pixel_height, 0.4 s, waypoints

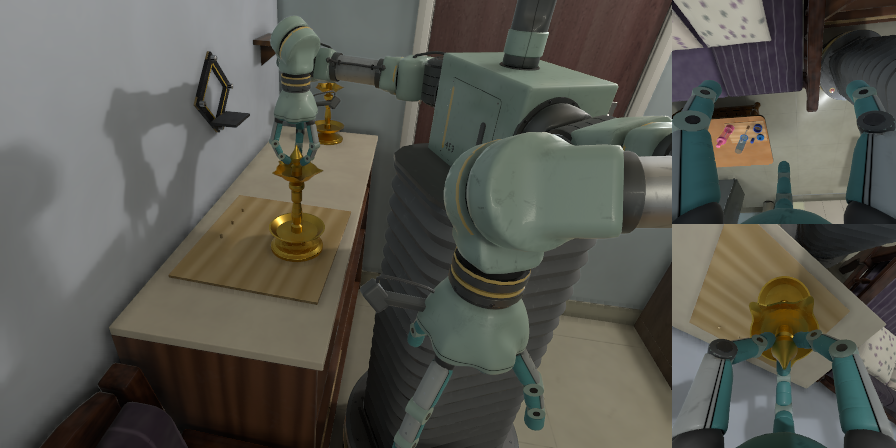R -72 372 865, 0 100 0, -9 0 -100, 24, tips 0 -20 146, 17 11 146, -18 10 146. L 134 372 266, 0 100 0, -27 0 96, 142, tips 0 82 147, 71 -41 147, -71 -41 147. Base. Camera 624, 2 53 85, 100 -5 0

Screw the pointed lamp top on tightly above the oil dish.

R296156253500566500502t500499500i501501500m499501500 L449396253500500500500 B500500500
